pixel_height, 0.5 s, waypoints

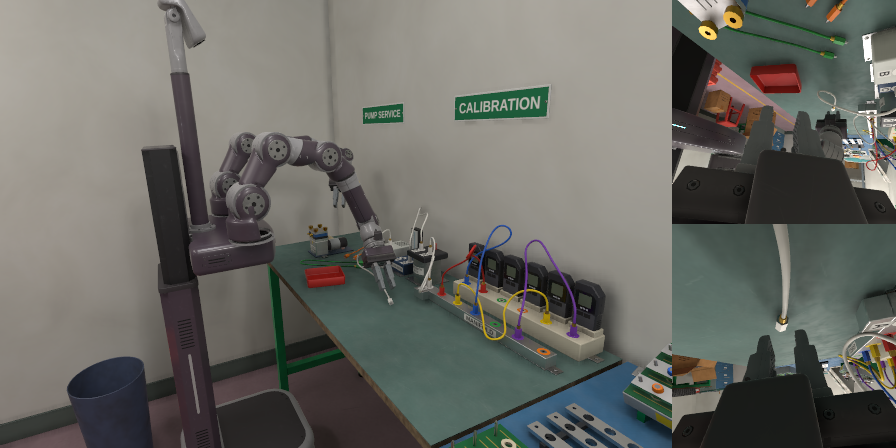R 133 485 1099, 19 73 -65, 96 1 29, 23. L -1 312 1525, -13 77 -63, 98 -1 -22, 23. Base. Camera 533, -1 25 97, 100 5 0

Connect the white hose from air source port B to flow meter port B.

R389295020500501500500 L338203222500500500500 B500500500
